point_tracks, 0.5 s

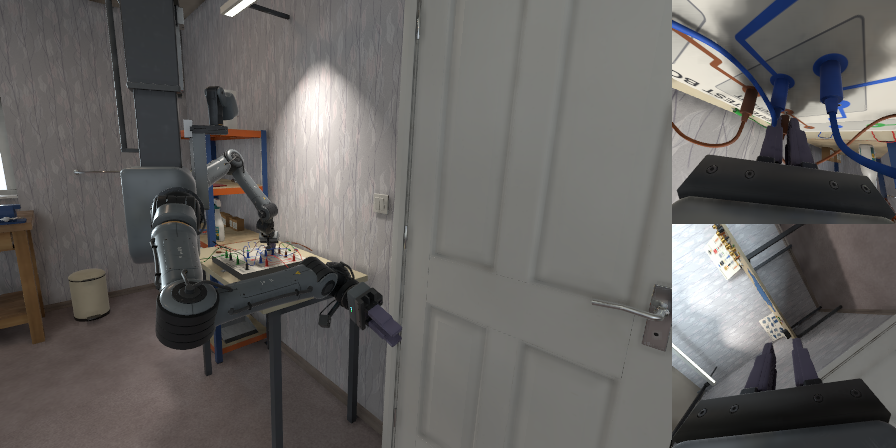R 120 229 701, 60 44 -66, 9 79 61, 25. L -343 120 1818, 1 55 84, -100 -2 2, 11. Base. Camera 1355, 2 -98 -20
0: (355.3, 298.8, 0.781)
1: (392.6, 326.3, 0.687)
2: (392.3, 339.1, 0.715)
10: (267.5, 233.7, 1.718)
11: (268.6, 245.1, 1.819)
12: (274.3, 245.3, 1.818)
base: (0.000, 0.000, 0.000)

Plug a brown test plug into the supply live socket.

0: (355.2, 298.8, 0.781)
1: (392.5, 326.4, 0.687)
2: (392.2, 339.2, 0.715)
10: (266.8, 236.2, 1.721)
11: (268.7, 248.0, 1.820)
12: (272.5, 248.1, 1.820)
